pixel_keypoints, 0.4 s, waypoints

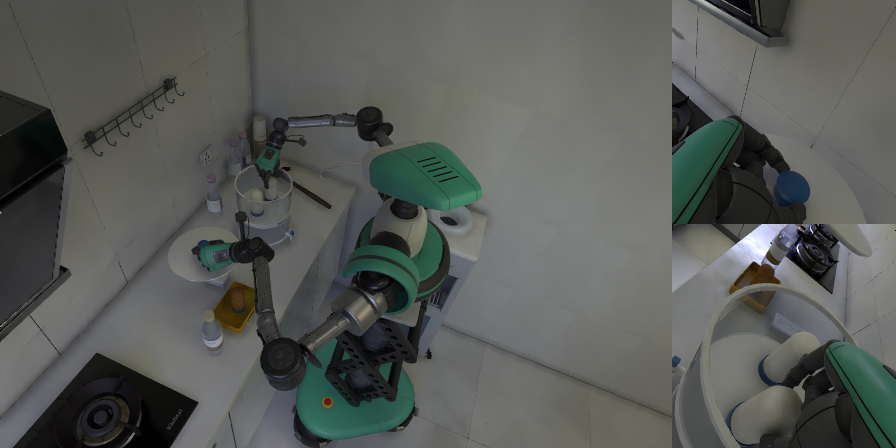R -252 -163 1666, -9 68 73, -43 64 -64, 26, tips 15 18 124, 16 75 125, 7 44 64, -10 41 57, -21 40 52. L -392 66 1287, -51 -14 85, 83 -34 44, 17, tips 15 -24 124, 15 -69 125, 6 -45 63, -10 -43 56, -22 -42 51. Base. Camera 1366, 11 -68 -73

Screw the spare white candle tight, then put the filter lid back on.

R434400501438436494430438506t502519496i502479495m500500499r499500499l500500499 L379543500372529497365534502t501483495i502518495m500500500r500500500l501500500 B500500500
